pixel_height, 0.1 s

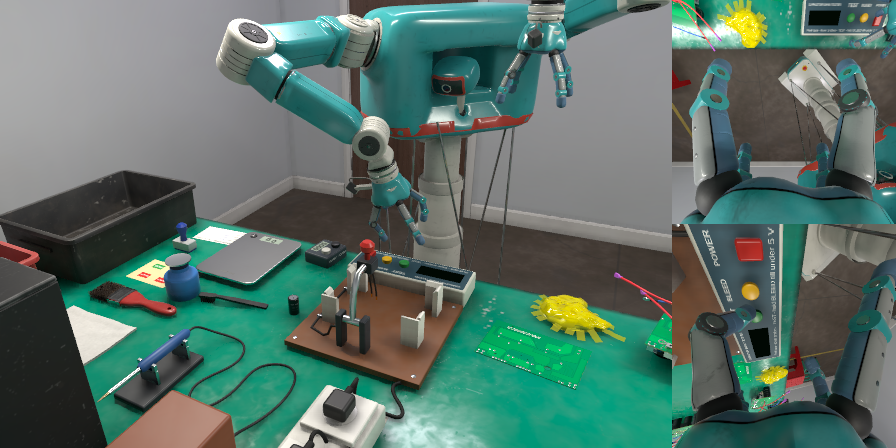R 129 466 985, 32 94 10, 90 -34 27, 80, tips 0 -47 123, 95 0 109, 0 47 123, -95 0 109. L 365 190 961, 0 100 0, -96 0 -28, 126, tips 0 73 123, 73 0 123, 0 -73 123, -73 0 123. Camera 592, -1 42 91, 100 3 0

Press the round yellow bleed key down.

R402232110500500500501t500500500i502500499m500500500r498500499 L534093402
